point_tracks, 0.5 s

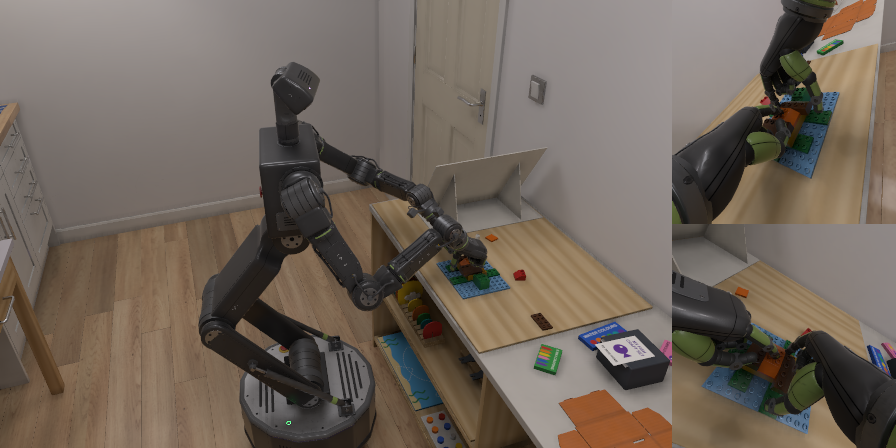R 410 128 1770, -1 73 68, 96 -18 21, 54, tips 15 0 124, 14 94 125, 7 44 74, -9 40 66, -21 39 60. L 374 104 1843, 11 95 29, -85 -6 53, 0, tips 33 -78 94, 31 -118 117, 5 -41 64, -9 -38 59, -22 -37 54. Base. Camera 1118, -5 -85 -52
0: (473.1, 236.3, 1.689)
1: (455.6, 266.2, 1.762)
2: (477.2, 261.5, 1.778)
3: (0.015, 0.000, 0.124)
4: (0.014, 0.094, 0.125)
5: (0.007, 0.044, 0.074)
6: (-0.009, 0.040, 0.066)
7: (-0.021, 0.039, 0.060)
10: (448.0, 220.0, 1.808)
11: (447.2, 254.9, 1.848)
12: (453.0, 255.4, 1.838)
13: (0.033, -0.078, 0.094)
14: (0.031, -0.118, 0.117)
15: (0.005, -0.041, 0.064)
16: (-0.009, -0.038, 0.059)
17: (-0.022, -0.037, 0.054)
base: (0.000, 0.000, 0.000)

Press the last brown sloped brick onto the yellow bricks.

0: (473.2, 236.3, 1.689)
1: (455.7, 266.2, 1.763)
2: (477.0, 261.6, 1.778)
4: (0.015, 0.093, 0.126)
6: (-0.009, 0.040, 0.065)
7: (-0.021, 0.039, 0.059)
10: (448.4, 225.9, 1.818)
11: (445.8, 260.0, 1.862)
12: (451.7, 260.8, 1.852)
13: (0.033, -0.078, 0.095)
14: (0.026, -0.104, 0.124)
15: (0.005, -0.041, 0.063)
17: (-0.022, -0.038, 0.055)
base: (0.000, 0.000, -0.001)
